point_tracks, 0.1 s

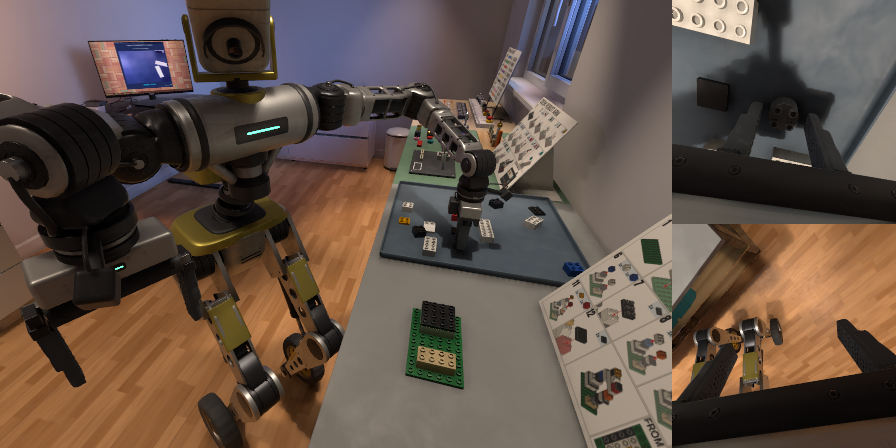R -213 122 366, -1 86 51, -70 36 -61, 110. L 327 39 888, -1 86 52, -24 50 -83, 48. Base. Camera 520, 1 -86 -51
0: (100.0, 244.6, 0.305)
1: (196.0, 305.3, 0.406)
2: (67.4, 373.7, 0.327)
10: (469.0, 197.0, 0.826)
11: (460.1, 245.1, 0.860)
12: (458.5, 231.3, 0.916)
base: (0.000, 0.000, 0.000)

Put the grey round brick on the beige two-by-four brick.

0: (99.8, 244.5, 0.305)
1: (195.9, 305.2, 0.406)
2: (67.4, 373.7, 0.327)
10: (468.3, 199.4, 0.830)
11: (459.6, 247.1, 0.863)
12: (457.9, 233.3, 0.920)
